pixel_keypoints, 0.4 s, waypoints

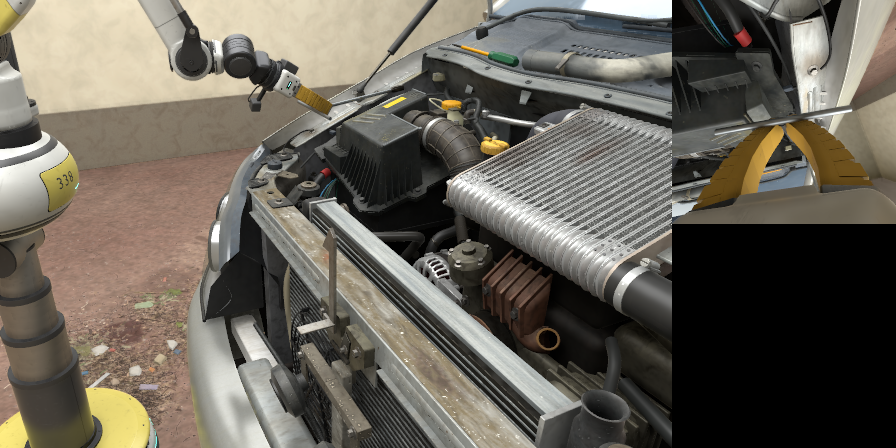R -24 -286 1399, 72 30 63, -50 -41 77, 3. Camera 1480, 0 -90 -43

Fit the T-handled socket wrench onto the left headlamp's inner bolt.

R425220407467266412463268409
